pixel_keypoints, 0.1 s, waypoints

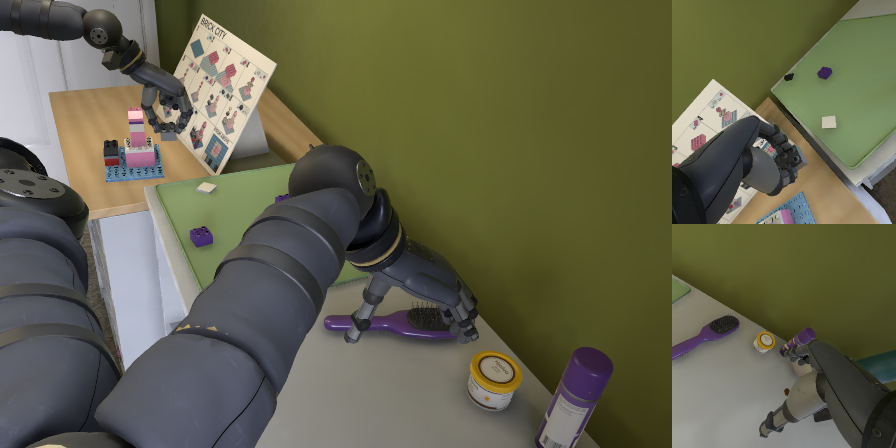R 76 113 637, -9 82 56, 96 -9 28, 96, tips 15 -12 123, 21 106 124, 4 106 125, -13 107 122, -28 104 102. L -352 -205 1209, -8 83 55, -96 8 -25, 25, tips 15 -26 124, 23 -66 125, 7 -66 125, -10 -42 56, -22 -42 51. Base. Camera 1492, 9 -83 -56

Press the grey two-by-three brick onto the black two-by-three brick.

R585519500 L305249528303331528319331525t504461482i498520492m498521490r500500500l501501501 B500500500
